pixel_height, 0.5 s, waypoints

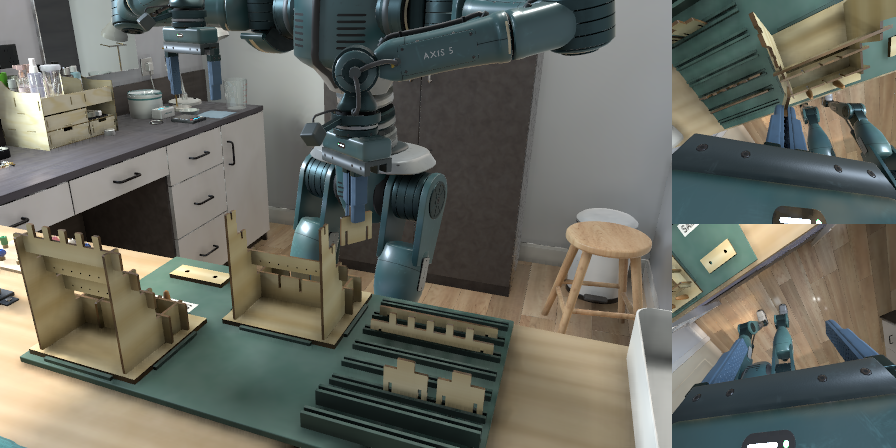R -283 175 1148, 0 100 0, -79 0 61, 110. L 26 303 791, 0 100 -1, -54 1 84, 3. Base. Camera 487, 0 38 93, 100 1 0

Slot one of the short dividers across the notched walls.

R194090312 L286212168501436501497 B500500500
